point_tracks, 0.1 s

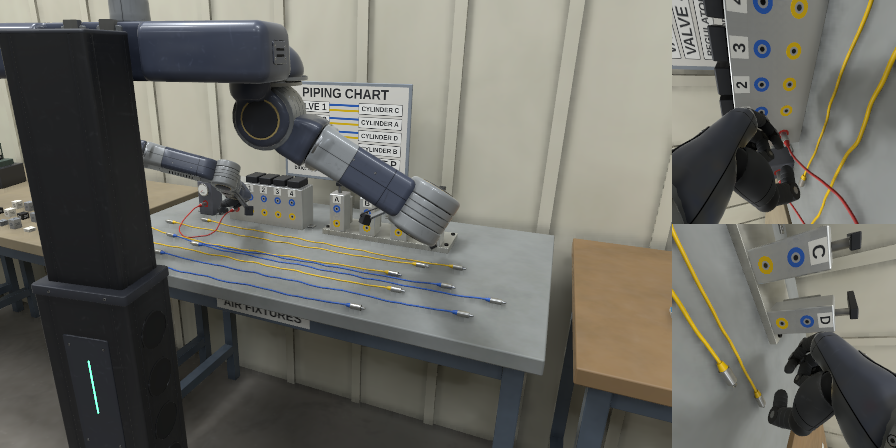R 257 51 1235, 59 80 14, 27 -35 90, 12, tips 17 28 107, 17 66 108, 6 43 74, -10 40 66, -22 39 59. L -326 -43 1490, -56 52 65, -58 31 -75, 12, tips 17 -28 106, 17 -66 108, 6 -43 74, -10 -40 66, -22 -39 59. Base. Camera 1366, 0 -94 -33
0: (410.0, 205.0, 1.218)
1: (436.5, 245.7, 1.220)
2: (437.5, 240.7, 1.249)
3: (0.017, 0.028, 0.107)
4: (0.017, 0.066, 0.108)
5: (0.006, 0.043, 0.074)
6: (-0.010, 0.040, 0.066)
7: (-0.022, 0.039, 0.059)
10: (245.1, 186.6, 1.412)
11: (223.8, 210.5, 1.478)
12: (231.7, 207.4, 1.502)
13: (0.017, -0.028, 0.106)
14: (0.017, -0.066, 0.108)
15: (0.006, -0.043, 0.074)
16: (-0.010, -0.040, 0.066)
17: (-0.022, -0.039, 0.059)
base: (0.000, 0.000, 0.000)

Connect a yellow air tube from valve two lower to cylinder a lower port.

0: (422.1, 207.0, 1.219)
1: (447.2, 249.1, 1.212)
2: (449.6, 244.4, 1.240)
3: (0.017, 0.027, 0.106)
4: (0.017, 0.067, 0.108)
6: (-0.010, 0.040, 0.065)
7: (-0.022, 0.039, 0.060)
10: (250.1, 184.9, 1.430)
11: (228.4, 212.0, 1.484)
12: (235.3, 208.9, 1.511)
14: (0.018, -0.067, 0.108)
15: (0.006, -0.043, 0.075)
